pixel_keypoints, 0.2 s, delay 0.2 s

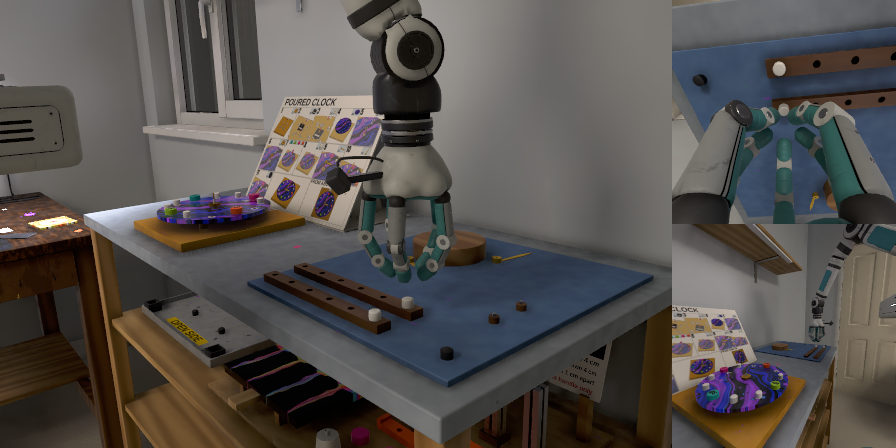R 89 51 693, 4 97 24, 37 -24 90, 26, tips 0 -21 146, 20 -6 146, 12 17 147, -12 17 146, -20 -6 147. Base. Camera 295, -4 -97 -24

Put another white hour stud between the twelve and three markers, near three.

R568431503564584500575565505t500500500i500500500m501501500r500500500l500500500 B500500500
